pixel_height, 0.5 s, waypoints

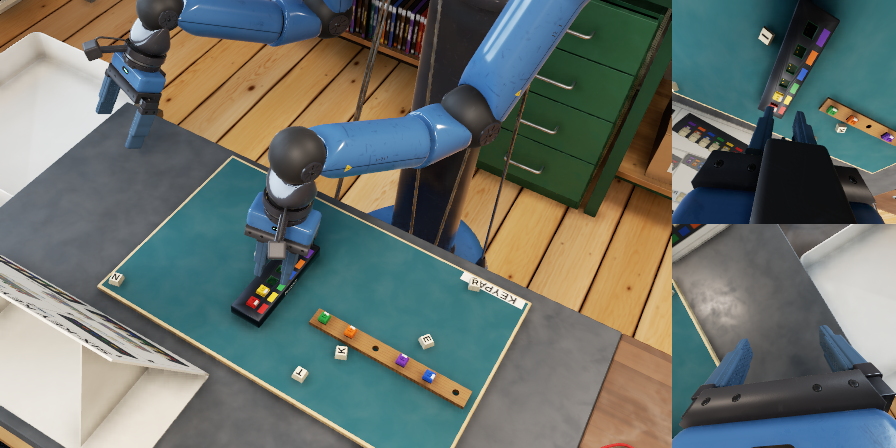R -323 920 997, -38 89 -27, -63 -3 78, 94. L -39 918 693, -13 99 -9, 95 10 -30, 30. Base. Camera 1015, 4 76 65, 100 -6 0

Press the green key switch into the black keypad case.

R119123095 L309280099510401510501 B500500500
